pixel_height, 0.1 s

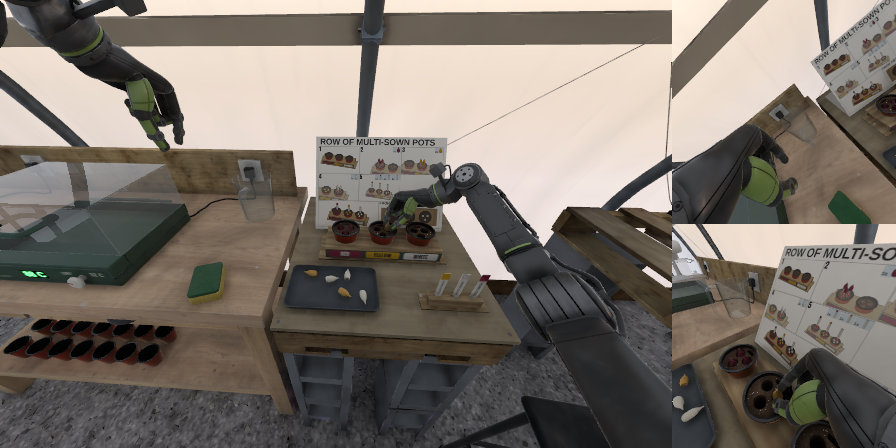R 154 375 520, -52 81 -27, -45 1 89, 2, tips 15 34 125, 16 58 126, 7 44 68, -10 41 61, -21 40 55. L -296 112 413, 0 100 0, -6 0 -100, 12, tips 15 -28 125, 15 -66 125, 6 -44 74, -10 -40 66, -22 -39 59. Base. Camera 461, 0 59 81, 100 0 0

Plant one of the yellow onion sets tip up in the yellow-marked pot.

R389223086500500500498t501503500i500497500m500500500r500500500l500500500 L170139349500500500501t500500500i499499500m500500500r500500500l500500500 B500500500
